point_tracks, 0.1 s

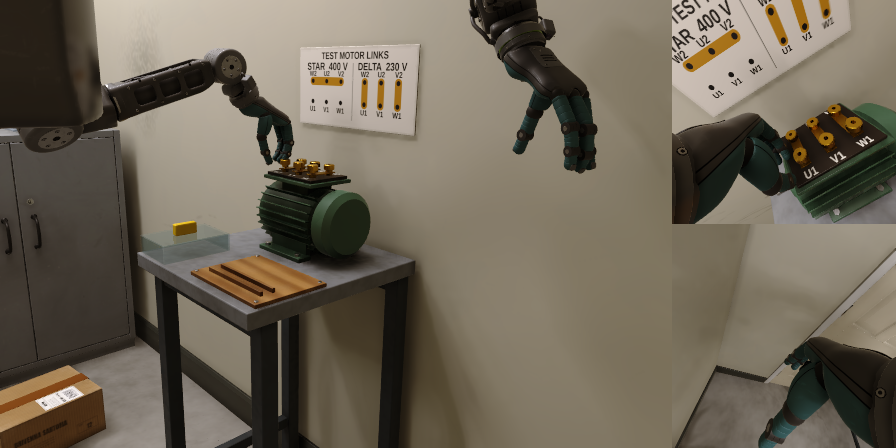R 285 -94 736, -1 95 30, 41 28 -87, 96, tips 15 -12 123, 21 106 124, 4 106 125, -13 107 122. L -133 -146 1230, 4 98 20, -73 17 -66, 22, tips 15 -29 124, 21 -65 125, 4 -66 126, -12 -66 121. Base. Camera 370, 2 -97 -26
0: (561.5, 57.4, 0.700)
1: (519.4, 145.1, 0.787)
2: (584.8, 159.7, 0.686)
3: (0.015, -0.012, 0.123)
4: (0.021, 0.106, 0.124)
5: (0.004, 0.106, 0.125)
6: (-0.013, 0.107, 0.122)
10: (271.6, 101.4, 1.205)
11: (267.3, 157.7, 1.216)
12: (282.4, 156.0, 1.244)
13: (0.015, -0.029, 0.124)
14: (0.021, -0.065, 0.125)
15: (0.004, -0.066, 0.126)
16: (-0.012, -0.066, 0.121)
base: (0.000, 0.000, 0.000)

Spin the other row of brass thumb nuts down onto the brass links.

0: (562.4, 57.1, 0.699)
1: (520.4, 145.2, 0.785)
2: (586.1, 159.5, 0.684)
10: (281.2, 103.0, 1.173)
11: (276.7, 160.8, 1.183)
12: (291.8, 159.1, 1.210)
13: (0.015, -0.029, 0.125)
